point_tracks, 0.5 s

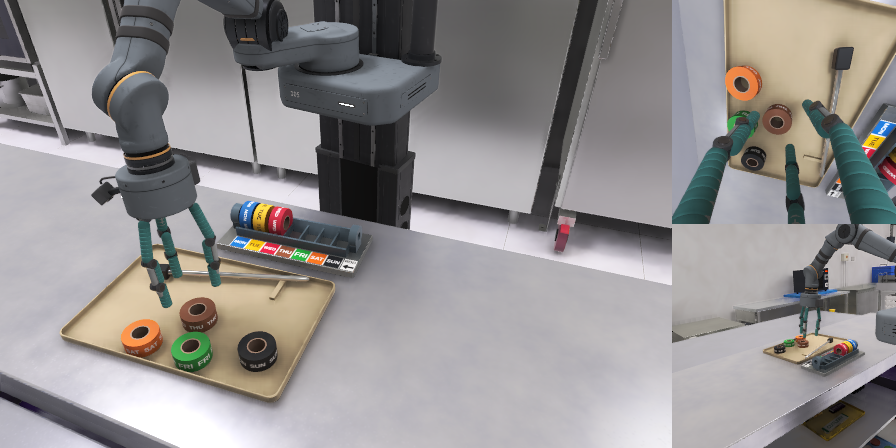R -238 92 796, 10 88 47, -56 -34 75, 77. Base. Camera 592, -3 -82 -57
0: (165.2, 214.3, 0.740)
1: (195.7, 294.9, 0.760)
2: (175.0, 268.7, 0.833)
base: (0.000, 0.000, 0.000)

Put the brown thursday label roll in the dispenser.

0: (167.4, 218.9, 0.745)
1: (198.0, 298.7, 0.765)
2: (177.3, 272.6, 0.838)
